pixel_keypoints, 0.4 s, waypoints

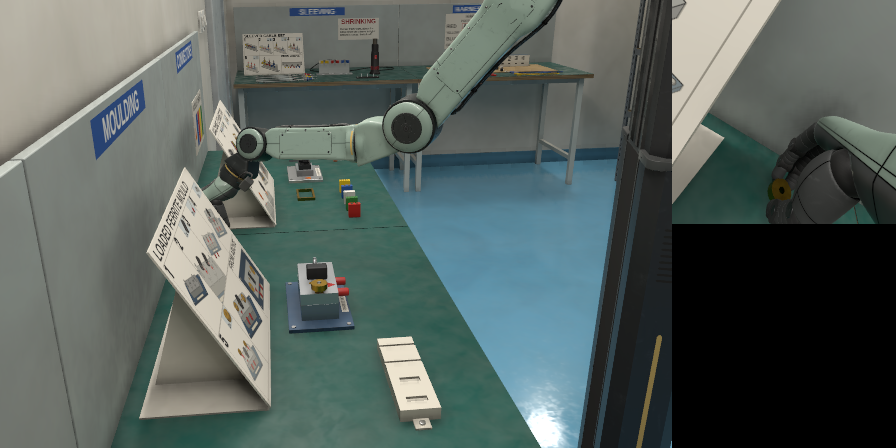R -288 54 1414, 1 93 36, -100 0 2, 21, tips 19 34 148, 31 74 150, 8 74 150, -13 49 71. Base. Camera 597, -1 -94 -35

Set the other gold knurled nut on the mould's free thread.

R394437487404515488392516486t501516496i499492498m500493497r500502497 B500500500
